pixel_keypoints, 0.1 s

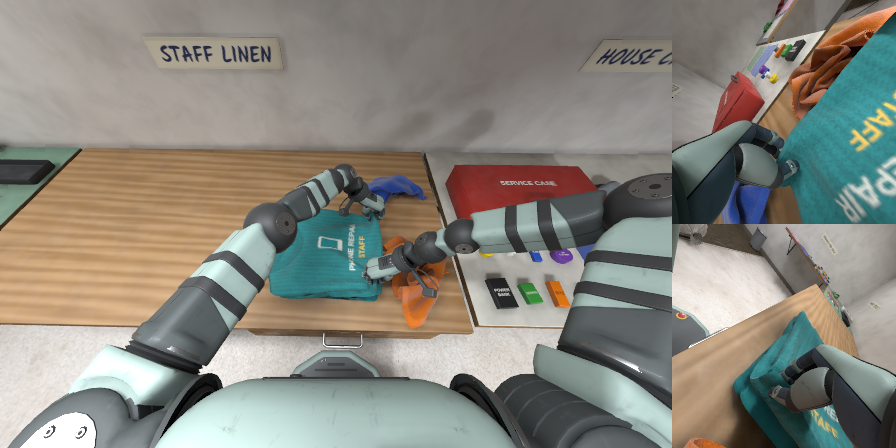R 110 161 636, 0 57 82, -100 -2 1, 3, tips 12 33 104, 14 49 106, 4 48 104, -11 45 103. L 118 -18 763, 0 56 83, -100 -3 2, 3, tips 14 -35 103, 19 -51 105, 4 -50 104, -11 -47 103. Base. Head 0 55. Camera 1490, 0 -57 -82

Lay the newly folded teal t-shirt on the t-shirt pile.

R548559513543587511538586511t505527486i503482492m500493497r500498499 L542458508535493507539494507t502478489i498516493m500506497r501502499 B500500500
